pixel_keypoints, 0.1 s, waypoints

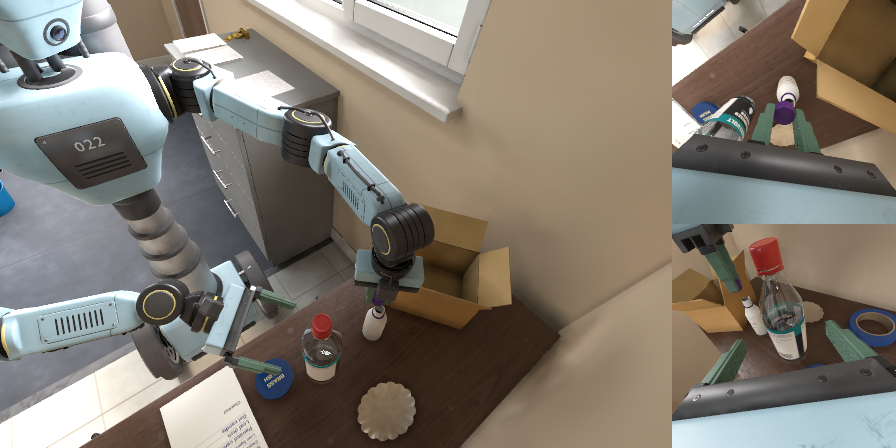R -100 205 555, 90 36 24, -13 75 -64, 110. L 85 143 594, -4 64 77, 99 11 -4, 26. Camera 722, 4 -64 -77

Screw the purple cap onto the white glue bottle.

R381635500453615500436720500 L556565509549613509540612506
